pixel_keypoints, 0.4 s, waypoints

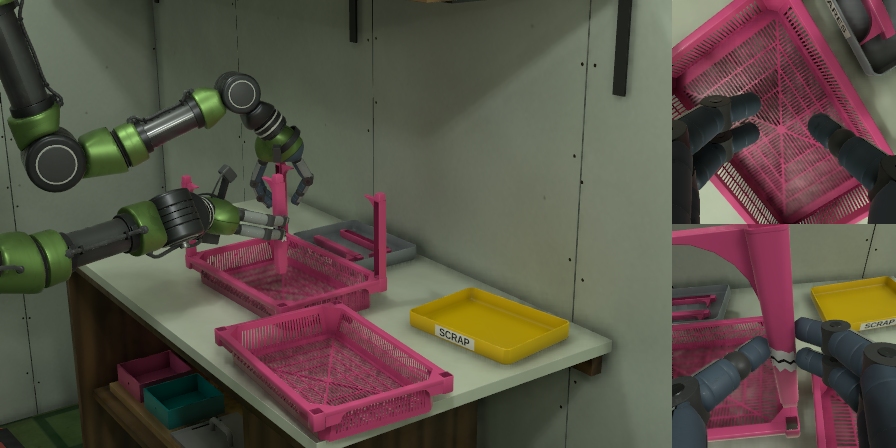R -103 0 1771, 80 11 59, 55 24 -80, 15, tips 0 -17 145, 12 14 147, -12 15 146. L -103 -51 2024, 2 83 56, 100 1 -6, 32, tips 0 25 145, 12 -24 146, -12 -24 147. Base. Camera 758, -2 -95 -31

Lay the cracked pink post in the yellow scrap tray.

R377485500436497497442501503t500504499i500496499m500497499 L443379500461460500431460500t500501500i500499500m500501500 B559478500
